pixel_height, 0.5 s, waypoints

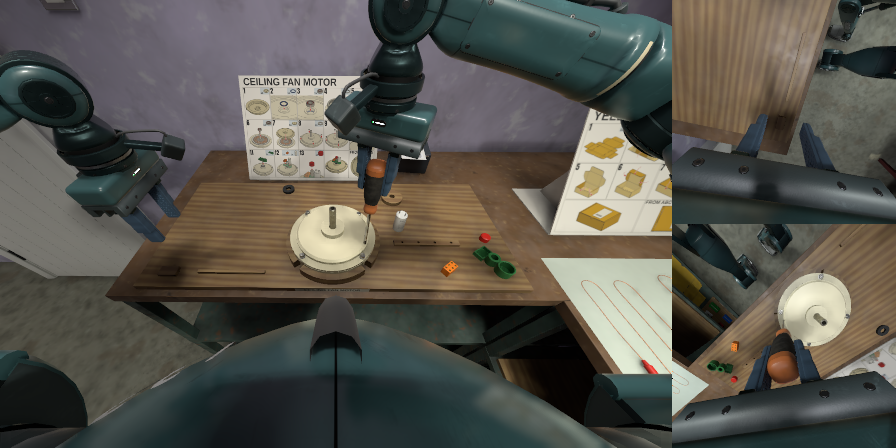R 62 223 288, 0 100 1, -88 -1 48, 29. L -301 290 263, 1 100 1, 0 1 -100, 46. Base. Head 0 48. Camera 463, 0 74 67, 100 0 0

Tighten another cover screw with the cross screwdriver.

R374191234500381500472 L163222174 B500500500 E500499
